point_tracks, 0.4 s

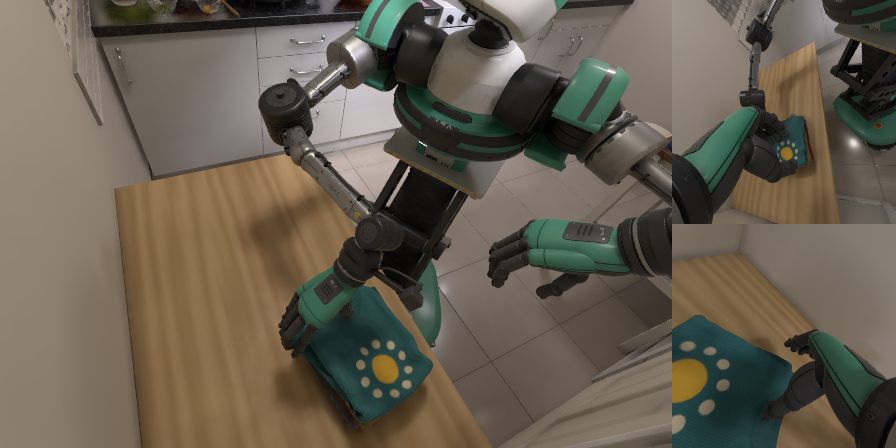R -25 193 617, -8 65 76, -81 40 -43, 96, tips 15 -13 123, 21 106 124, 4 106 125, -13 107 122, -28 102 103. L 258 74 467, -7 67 74, 77 51 -39, 36, tips 15 -21 124, 21 -72 125, 4 -72 126, -12 -73 121, -27 -75 110. Base. Camera 1485, 11 -64 -76
0: (325.0, 298.5, 0.526)
1: (346.6, 314.1, 0.642)
2: (293.1, 348.6, 0.592)
3: (0.015, -0.013, 0.123)
4: (0.021, 0.106, 0.124)
5: (0.004, 0.106, 0.125)
6: (-0.013, 0.107, 0.122)
7: (-0.028, 0.102, 0.103)
10: (576.7, 217.3, 0.378)
11: (545.3, 289.7, 0.456)
12: (504.7, 266.3, 0.478)
13: (0.015, -0.021, 0.124)
14: (0.021, -0.072, 0.125)
15: (0.004, -0.072, 0.126)
16: (-0.012, -0.073, 0.121)
17: (-0.027, -0.075, 0.110)
base: (0.000, 0.000, 0.000)

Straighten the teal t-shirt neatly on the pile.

0: (324.3, 300.1, 0.529)
1: (346.1, 315.6, 0.645)
2: (292.5, 349.6, 0.595)
7: (-0.028, 0.104, 0.102)
10: (576.6, 217.3, 0.378)
11: (545.4, 289.7, 0.456)
12: (504.6, 266.2, 0.478)
13: (0.015, -0.022, 0.124)
15: (0.004, -0.072, 0.125)
17: (-0.027, -0.074, 0.110)
